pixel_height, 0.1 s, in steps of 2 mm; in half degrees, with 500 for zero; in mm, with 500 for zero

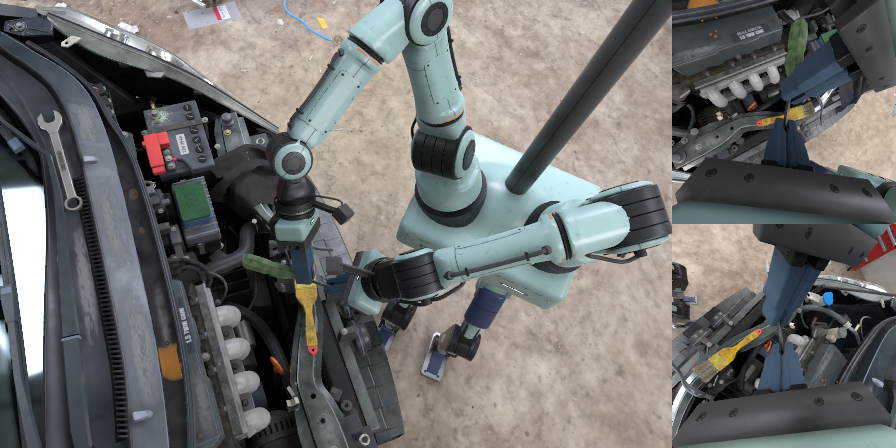R 32 962 392, 16 80 -58, -29 -52 -80, 5. L 85 963 370, -47 86 22, 31 -7 95, 5. Camera 1982, 8 89 46, 100 -9 0

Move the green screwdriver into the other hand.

R304274510500499500540 L334288510500500500495
